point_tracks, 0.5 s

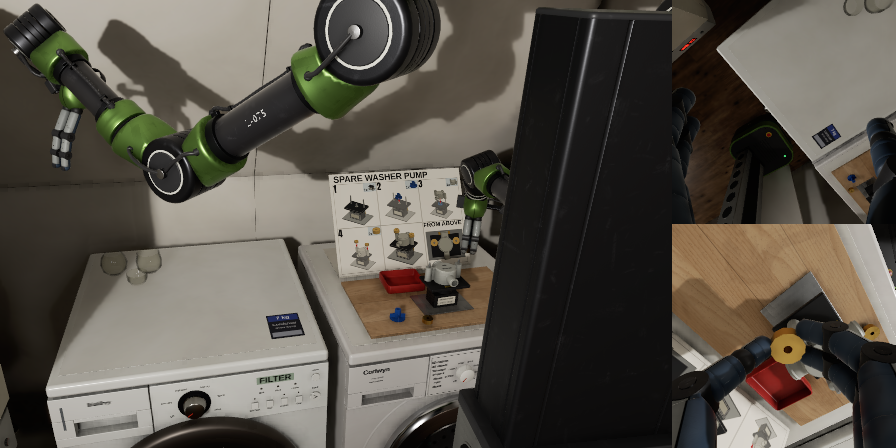R 347 57 1424, -5 93 35, -26 33 -91, 18, tips 0 -17 145, 12 17 146, -12 18 146. L -473 -146 1065, -6 87 48, 45 -41 79, 126, tips 0 75 145, 12 -74 147, -12 -74 147. Base. Camera 772, 3 -92 -40
0: (474.6, 201.1, 1.381)
1: (468.4, 242.1, 1.441)
2: (467.8, 247.4, 1.406)
3: (0.000, -0.017, 0.145)
4: (0.012, 0.017, 0.146)
5: (-0.012, 0.018, 0.146)
10: (82.2, 87.1, 1.007)
11: (120.7, 137.6, 1.123)
12: (60.3, 160.1, 1.007)
13: (0.000, 0.075, 0.145)
14: (0.012, -0.074, 0.147)
15: (-0.012, -0.074, 0.147)
base: (0.000, 0.000, 0.000)

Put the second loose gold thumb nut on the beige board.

0: (489.0, 225.1, 1.425)
1: (481.8, 265.2, 1.477)
2: (481.8, 268.6, 1.456)
3: (0.000, -0.009, 0.141)
4: (0.012, 0.012, 0.144)
5: (-0.012, 0.010, 0.144)
10: (82.6, 86.9, 1.007)
11: (121.1, 137.5, 1.123)
12: (60.6, 159.9, 1.007)
base: (0.000, 0.000, 0.001)
